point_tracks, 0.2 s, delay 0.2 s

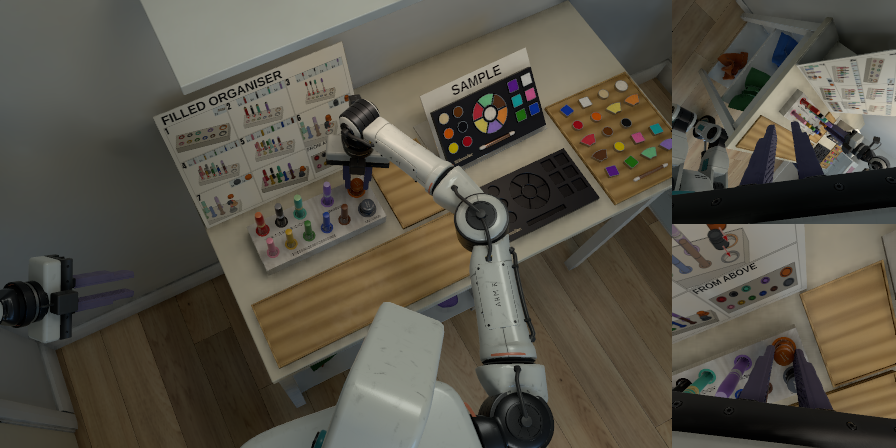R 47 -93 1347, 1 38 92, 100 6 -4, 29. L -377 107 1065, 53 -7 85, 7 -99 -13, 23. Base. Camera 1284, -1 -38 -92
0: (357.2, 155.4, 1.236)
1: (345.2, 180.8, 1.348)
2: (366.9, 182.1, 1.346)
10: (61.8, 294.7, 0.964)
11: (123.8, 271.2, 1.063)
12: (123.1, 294.6, 1.068)
base: (0.000, 0.000, 0.000)

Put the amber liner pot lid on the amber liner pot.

0: (357.1, 156.8, 1.241)
1: (351.5, 182.3, 1.352)
2: (360.3, 182.9, 1.351)
